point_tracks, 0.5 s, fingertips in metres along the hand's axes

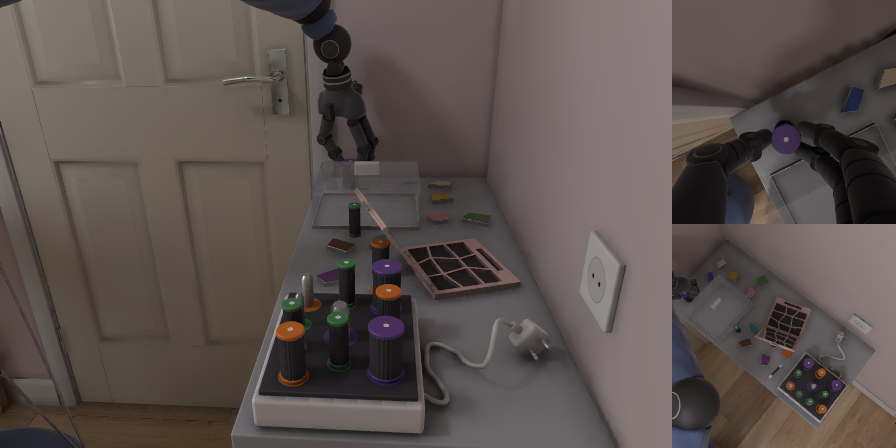R 29 -144 1226, 14 83 55, 81 22 -54, 28, tips 0 -26 176, 15 26 178, -15 24 178. Base. Camera 441, -3 -91 -41
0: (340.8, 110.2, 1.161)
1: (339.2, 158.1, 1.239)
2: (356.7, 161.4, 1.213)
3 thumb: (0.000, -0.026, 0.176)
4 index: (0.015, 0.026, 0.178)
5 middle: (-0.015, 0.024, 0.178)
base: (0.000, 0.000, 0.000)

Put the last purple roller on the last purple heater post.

0: (340.1, 91.4, 1.141)
1: (341.4, 141.7, 1.216)
2: (353.4, 143.9, 1.197)
3 thumb: (0.000, -0.018, 0.174)
4 index: (0.015, 0.019, 0.176)
5 middle: (-0.015, 0.019, 0.176)
